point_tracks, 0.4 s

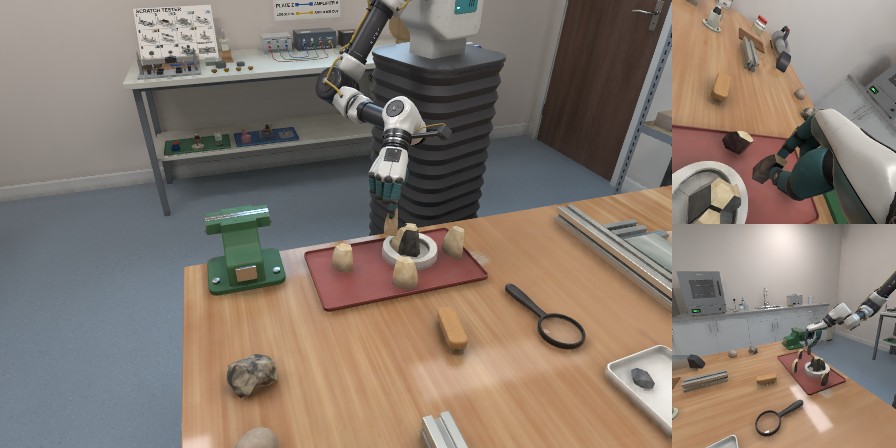R 125 -29 1015, -5 94 32, -28 30 -91, 4, tips 16 34 124, 16 60 125, 6 45 63, -10 42 56, -22 42 51. Base. Camera 660, -2 -84 -54
0: (396.8, 156.2, 0.976)
1: (392.6, 208.6, 1.026)
2: (390.8, 211.5, 1.004)
3: (0.016, 0.034, 0.124)
4: (0.016, 0.060, 0.125)
5: (0.006, 0.045, 0.063)
6: (-0.010, 0.042, 0.056)
7: (-0.022, 0.042, 0.051)
base: (0.000, 0.000, 0.000)

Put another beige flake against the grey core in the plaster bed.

0: (408.2, 155.0, 0.956)
1: (405.2, 207.4, 1.011)
2: (406.8, 210.6, 0.992)
3: (0.017, 0.047, 0.120)
4: (0.018, 0.047, 0.121)
6: (-0.011, 0.042, 0.057)
7: (-0.022, 0.042, 0.050)
